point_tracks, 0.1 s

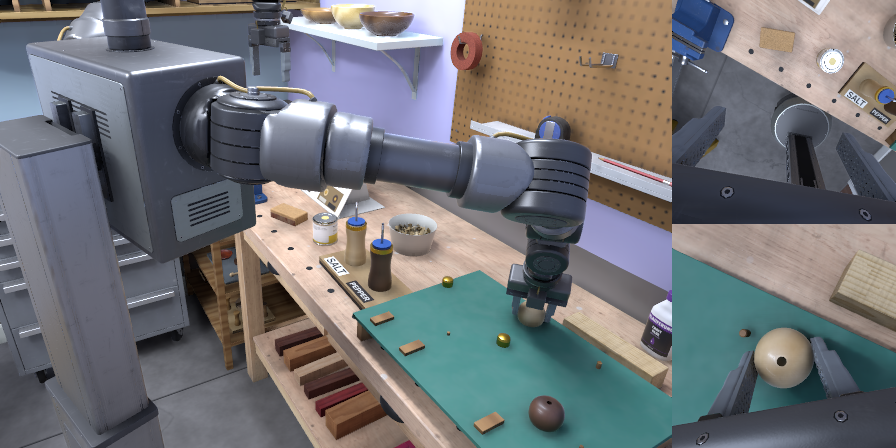R 407 182 1061, 14 67 73, 92 18 -35, 53. L -172 -395 1340, -1 89 45, 72 32 -61, 110. Base. Camera 725, 1 -89 -45
0: (539.4, 276.6, 0.974)
1: (512.6, 306.5, 1.074)
2: (549.3, 314.9, 1.049)
10: (267.0, 23.8, 1.285)
11: (285.9, 76.1, 1.300)
12: (254.0, 69.4, 1.379)
base: (0.000, 0.000, 0.000)

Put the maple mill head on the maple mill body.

0: (532.0, 264.5, 0.976)
1: (507.8, 296.0, 1.074)
2: (539.3, 302.7, 1.054)
10: (267.0, 23.8, 1.285)
11: (285.9, 76.2, 1.300)
12: (254.0, 69.4, 1.380)
